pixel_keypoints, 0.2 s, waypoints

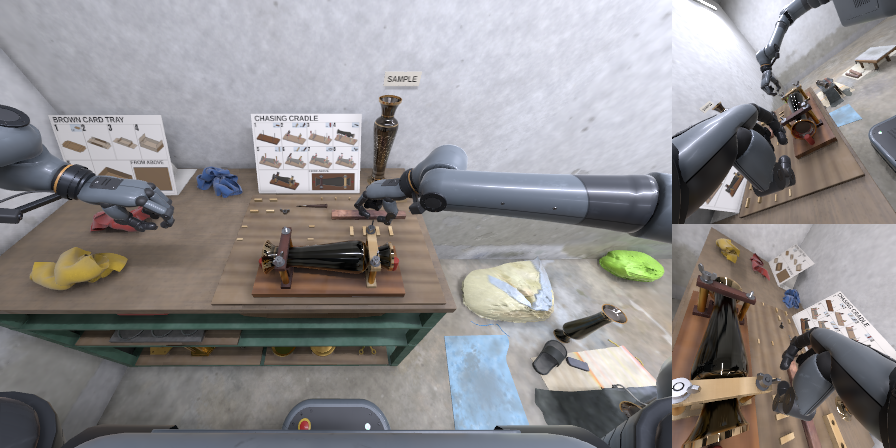R 98 -16 597, -7 67 74, -81 -47 35, 8, tips 17 28 107, 25 61 109, 6 44 67, -13 42 59. L -380 5 492, 25 64 73, -95 29 8, 7, tips 18 -30 108, 25 -63 109, 6 -44 75, -13 -40 67. Base. Head 0 47. Camera 602, 0 -68 -73

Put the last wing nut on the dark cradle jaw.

R553420448547483453535474458t500501500i500502500m500500506r500499505 L292432543334497534348488541t500500500i500500500m500500500r500500499 B500500500
